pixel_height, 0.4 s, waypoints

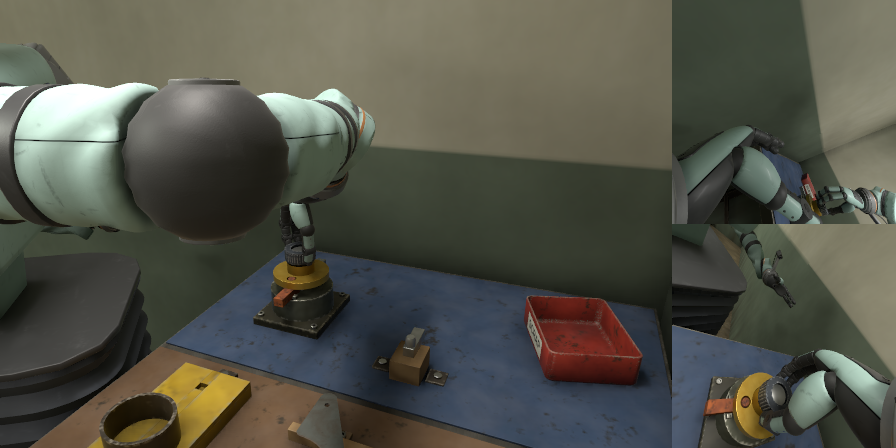R -55 294 645, 0 100 -1, -40 1 92, 41, tips 13 13 104, 21 67 106, 5 66 106. L -297 289 846, 68 -31 -67, -73 -24 -63, 81, tips 13 10 103, 18 -89 104, 3 -90 105. Camera 394, -1 37 93, 100 3 0

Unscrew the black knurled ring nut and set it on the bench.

R299249100500593500507t500495500i499502500m500503500 L167201104500500500500t500500500i500500500m500500500
